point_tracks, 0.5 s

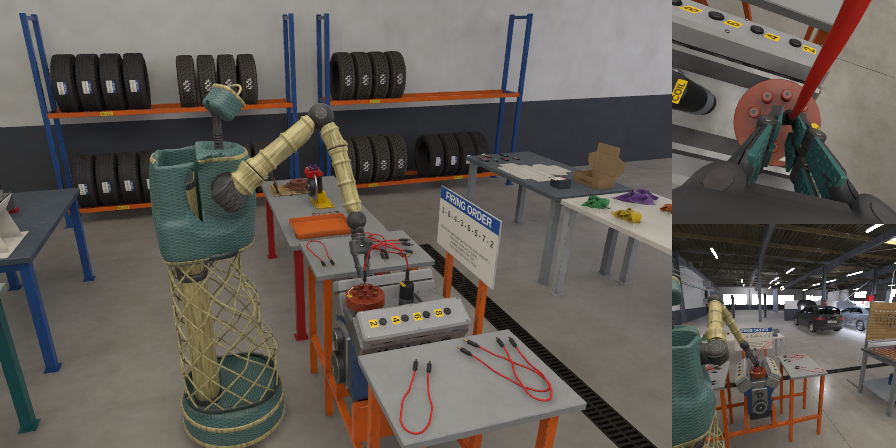R 118 213 2121, 13 99 -9, -96 10 -24, 15. Base. Camera 1128, -1 -93 -37
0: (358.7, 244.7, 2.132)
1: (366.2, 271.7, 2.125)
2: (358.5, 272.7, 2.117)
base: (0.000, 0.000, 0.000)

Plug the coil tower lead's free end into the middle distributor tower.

0: (359.4, 249.7, 2.138)
1: (365.3, 276.9, 2.129)
2: (360.9, 277.5, 2.124)
